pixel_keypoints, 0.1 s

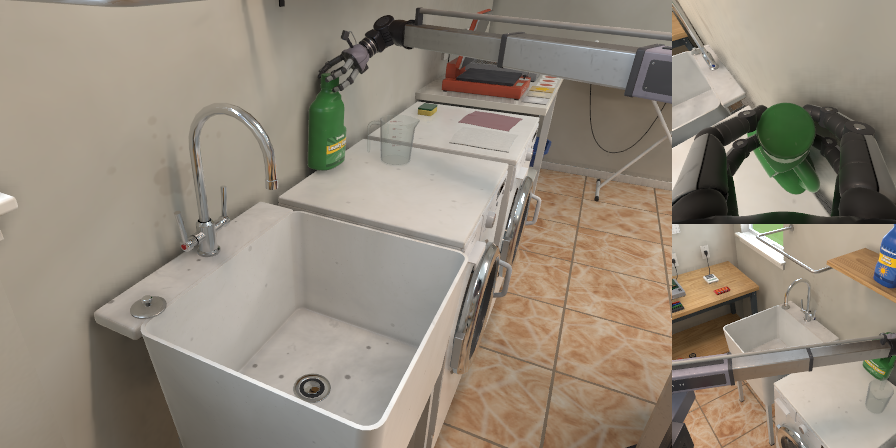R -24 -440 1500, -75 66 -6, -44 -43 79, 35, tips 19 -24 145, 18 27 145, -18 34 146, -18 -32 145. Camera 1462, 1 -88 -48

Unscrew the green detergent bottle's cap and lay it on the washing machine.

R520249499493288503489284495t499525489i500459480m500456482r500543483
